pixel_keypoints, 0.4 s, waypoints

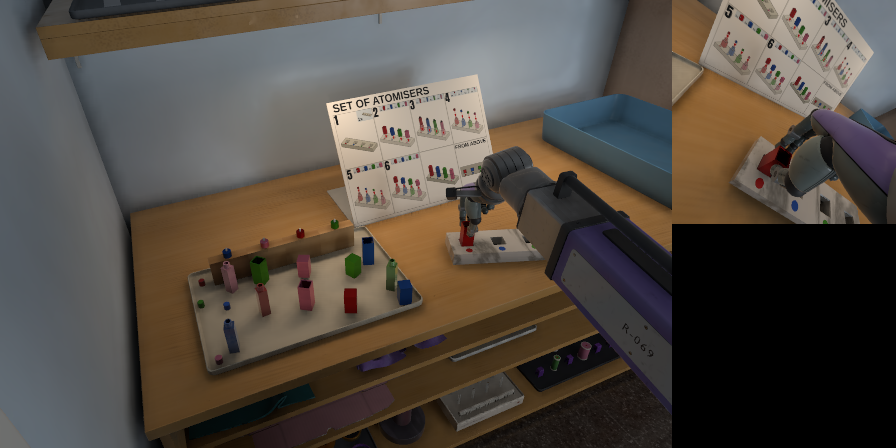R 282 5 1006, 5 80 59, -1 -59 81, 19, tips 14 31 122, 23 64 123, 6 65 122, -8 29 64, -17 31 56. Base. Camera 1466, -5 -82 -57

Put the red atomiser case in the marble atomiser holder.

R637436505632512511629502499t503522491i499489497m499489496r500501499l500500501 B500500500
